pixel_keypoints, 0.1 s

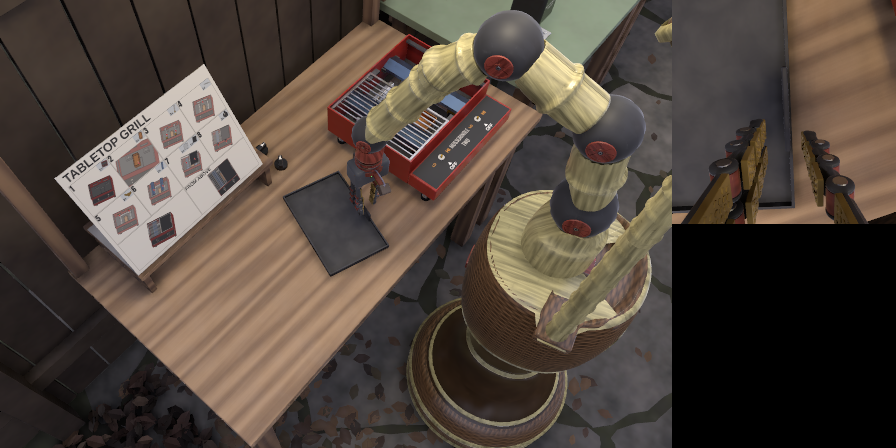R 77 -60 1578, 0 49 87, 88 -42 24, 32. Base. Camera 2218, 0 -50 -87

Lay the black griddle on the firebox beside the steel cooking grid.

R529424504 B500500500
